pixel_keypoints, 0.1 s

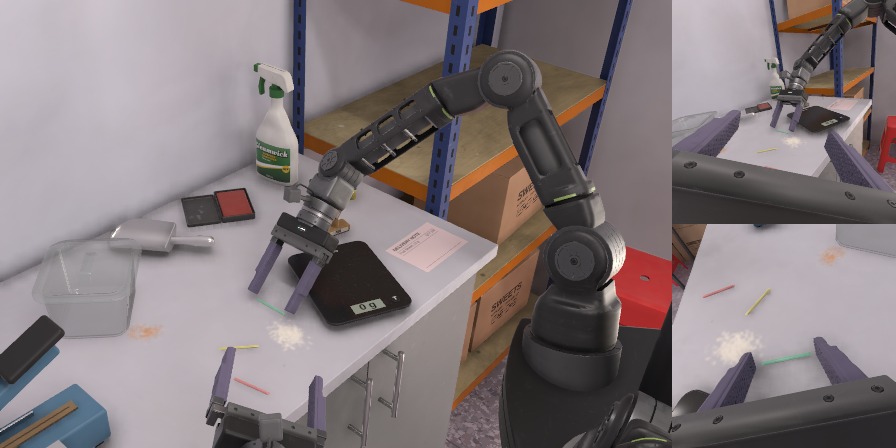R -112 130 1315, -47 88 -11, -79 -36 49, 77. L -82 195 950, 0 -49 87, 92 35 20, 110. Camera 861, 4 -83 -55

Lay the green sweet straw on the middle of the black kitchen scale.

R466523500455626501416596499 L428825500482744500389698500
